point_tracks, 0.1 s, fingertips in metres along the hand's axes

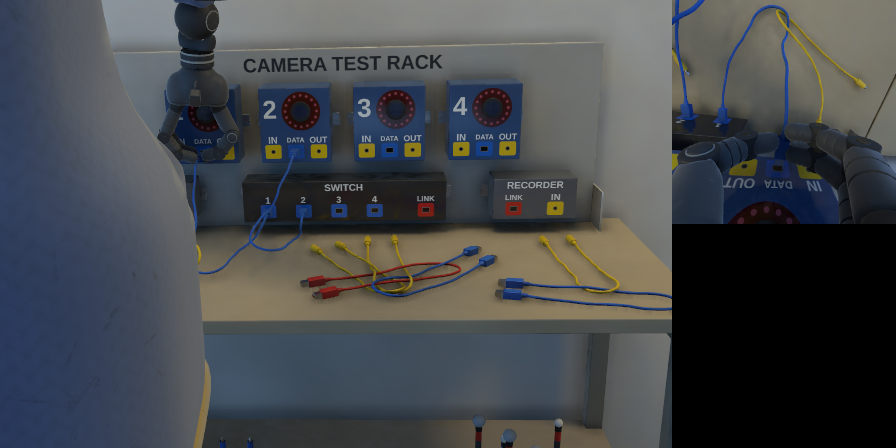R -260 -122 1483, -7 90 42, -100 -4 -7, 6, tips 0 -17 160, 15 10 160, -15 13 161. Camera 1294, -3 -95 -30
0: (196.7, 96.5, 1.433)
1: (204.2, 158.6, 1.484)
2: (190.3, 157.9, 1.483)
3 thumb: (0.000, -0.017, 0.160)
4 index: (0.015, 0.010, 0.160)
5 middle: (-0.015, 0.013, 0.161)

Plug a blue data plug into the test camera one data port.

0: (196.8, 95.3, 1.438)
1: (202.8, 157.2, 1.489)
2: (192.2, 156.6, 1.488)
3 thumb: (0.000, 0.003, 0.147)
4 index: (0.015, -0.004, 0.151)
5 middle: (-0.015, -0.004, 0.151)
